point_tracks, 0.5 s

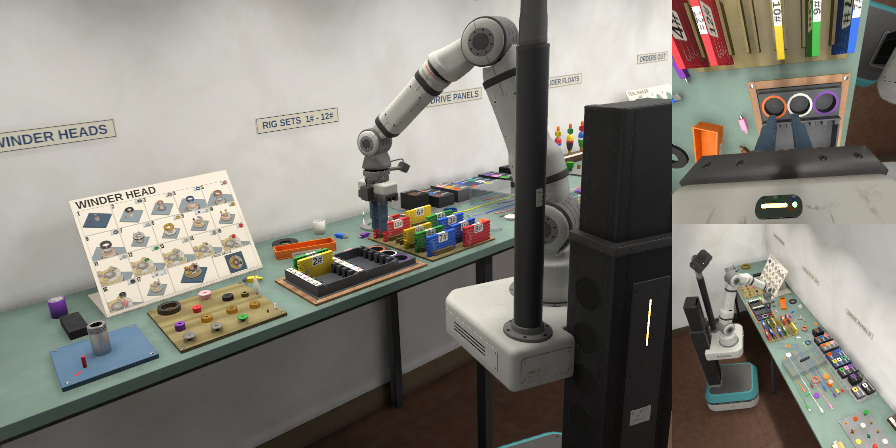R 116 4 1429, 8 96 28, 56 19 -81, 21. Base. Camera 509, -8 -95 -28
0: (376.0, 180.2, 1.395)
1: (373.8, 223.0, 1.445)
2: (383.5, 225.9, 1.412)
base: (0.000, 0.000, 0.000)

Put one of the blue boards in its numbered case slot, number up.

0: (412.2, 172.8, 1.458)
1: (409.1, 213.9, 1.509)
2: (419.1, 216.5, 1.476)
